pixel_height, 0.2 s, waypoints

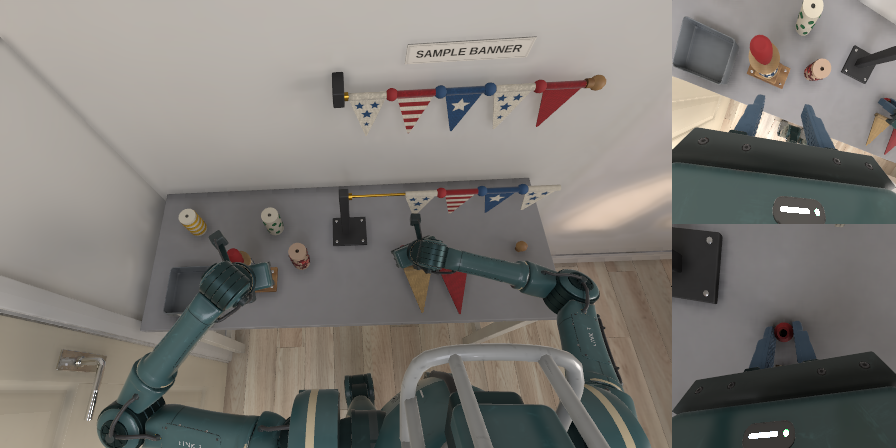R 142 974 365, -17 90 40, 92 0 38, 24. L -221 747 225, -7 94 35, 98 0 21, 52. Base. Camera 990, -5 91 42, 100 5 0

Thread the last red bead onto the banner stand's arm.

R406249030499501502476 L252276243 B500500500
